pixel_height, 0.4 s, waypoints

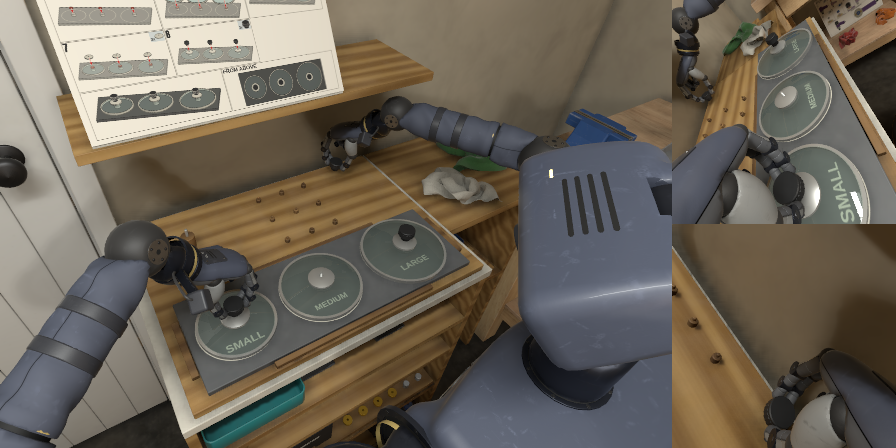R 32 615 892, -14 99 10, -84 -17 52, 26, tips 15 26 124, 24 67 126, 7 67 126, -10 40 61, -21 39 55. L -141 585 424, 0 100 0, -70 0 -72, 26, tips 16 -26 124, 23 -67 126, 6 -66 125, -10 -40 58, -21 -40 53. Base. Camera 671, 4 68 73, 100 -5 0

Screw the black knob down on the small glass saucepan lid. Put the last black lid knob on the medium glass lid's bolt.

R333177068501466505485t501512497i499494499m500494498r500501497l500501497 L232304086500586500485t500494499i500503500m500503500r500499499l500499498 B500500500
